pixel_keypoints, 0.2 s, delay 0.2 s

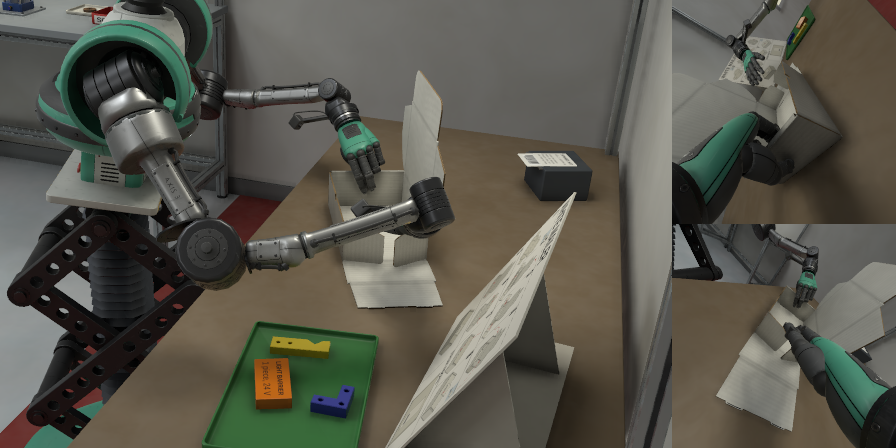R 104 65 1420, -7 80 59, -8 -59 80, 30, tips 55 104 74, 27 143 97, 5 153 102, -18 145 98, -40 123 85. L 62 -78 1758, 34 91 26, -13 -22 97, 7, tips 14 -34 124, 21 -55 122, 5 -57 122, -10 -42 65, -21 -39 60. Base. Camera 748, 4 -90 -44

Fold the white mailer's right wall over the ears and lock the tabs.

R571478495565582488559555493t500500500i500500500m500500500r500500500l500500500 L511374503526453502528455506t502491498i500501499m500502499r500502502l501500499 B500500500
